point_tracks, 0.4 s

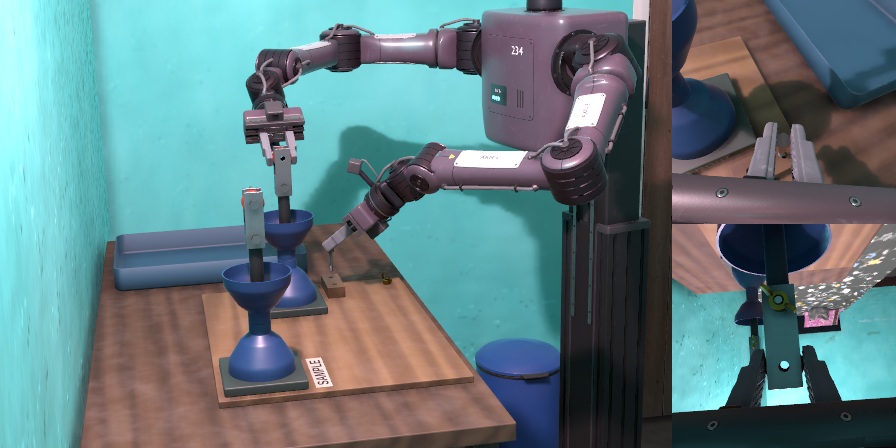R -100 -122 1952, 18 67 -72, 98 -9 17, 33. L -8 37 2086, -70 57 42, 34 -26 91, 12. Base. Camera 683, -3 -97 -26
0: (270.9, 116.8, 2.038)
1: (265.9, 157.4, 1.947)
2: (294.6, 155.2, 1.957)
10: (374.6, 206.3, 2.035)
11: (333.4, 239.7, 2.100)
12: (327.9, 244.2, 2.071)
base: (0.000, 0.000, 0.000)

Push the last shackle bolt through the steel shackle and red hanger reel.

0: (271.2, 116.7, 2.037)
1: (269.4, 157.1, 1.948)
2: (291.6, 155.5, 1.955)
10: (384.9, 189.6, 1.959)
11: (336.6, 217.4, 2.023)
12: (335.2, 223.5, 2.007)
